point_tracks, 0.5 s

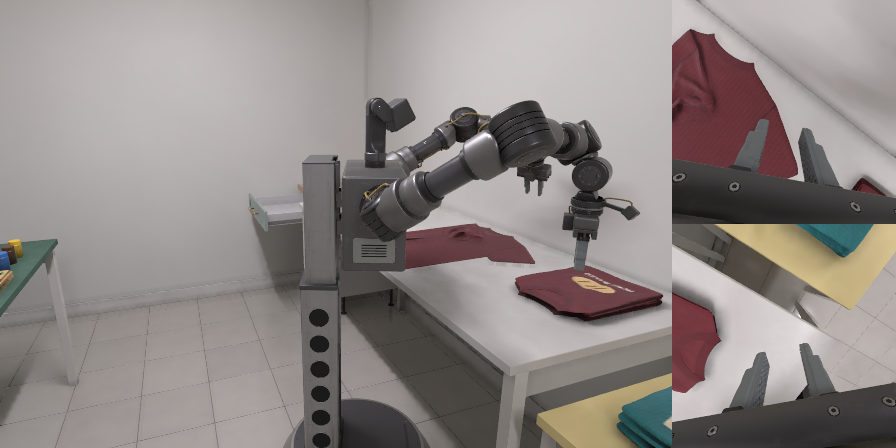R 570 89 1034, 1 96 27, -46 24 -86, 36. L 770 -128 1720, 26 75 60, 73 25 -63, 36. Base. Camera 1440, -1 -96 -27
0: (585.6, 211.5, 1.002)
1: (578.1, 257.5, 1.058)
2: (578.5, 265.1, 1.010)
10: (533.1, 164.3, 1.648)
11: (540.2, 191.5, 1.702)
12: (525.6, 188.6, 1.738)
base: (0.000, 0.000, 0.000)

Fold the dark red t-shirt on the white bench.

0: (585.3, 211.4, 1.002)
1: (577.9, 257.4, 1.058)
2: (578.3, 265.1, 1.010)
10: (533.0, 164.2, 1.647)
11: (540.1, 191.5, 1.702)
12: (525.5, 188.5, 1.737)
base: (0.000, 0.000, 0.318)
